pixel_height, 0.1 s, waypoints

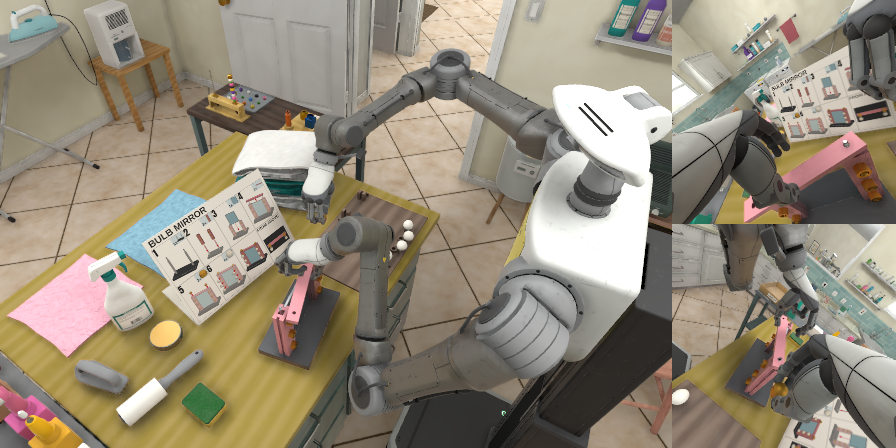R -45 850 844, 0 100 0, -42 0 -91, 16, tips 16 33 134, 26 65 135, 7 66 136, -11 47 60. L -92 867 663, -14 99 5, 98 15 -16, 49, tips 13 -18 134, 25 -83 135, 7 -84 135, -11 -43 72. Base. Camera 1120, 0 72 69, 100 1 0

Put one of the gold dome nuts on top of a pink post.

R321214271500500500486t500517495i498491497m499491496r500499500 L301273244500500500491t501495500i500504500m500505500r500500500 B500501500
